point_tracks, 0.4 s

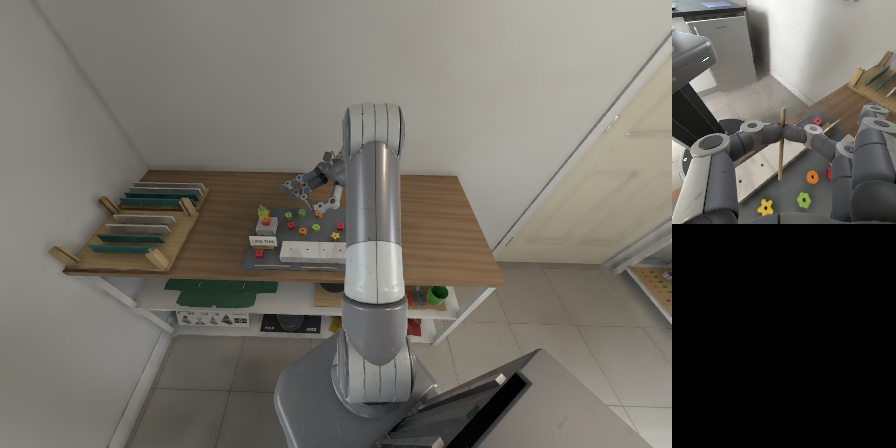R -81 -55 784, -58 80 -11, -76 -49 43, 0, tips 0 -13 157, 30 108 170, 0 8 160, -30 108 170. Base. Head -33 49. Camera 788, 0 -66 -75
0: (331.6, 175.4, 0.797)
1: (311.5, 206.9, 0.780)
2: (306.9, 203.9, 0.789)
3: (0.000, -0.013, 0.157)
4: (0.030, 0.108, 0.170)
5: (0.000, 0.008, 0.160)
6: (-0.030, 0.108, 0.170)
base: (0.000, 0.000, 0.000)
head: (-0.578, 0.854)

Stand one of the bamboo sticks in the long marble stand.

0: (319.0, 191.4, 0.808)
1: (290.3, 214.8, 0.775)
2: (287.0, 211.1, 0.785)
3: (0.000, -0.011, 0.156)
4: (0.030, 0.112, 0.168)
5: (0.000, 0.005, 0.158)
6: (-0.030, 0.112, 0.168)
head: (-0.577, 0.854)
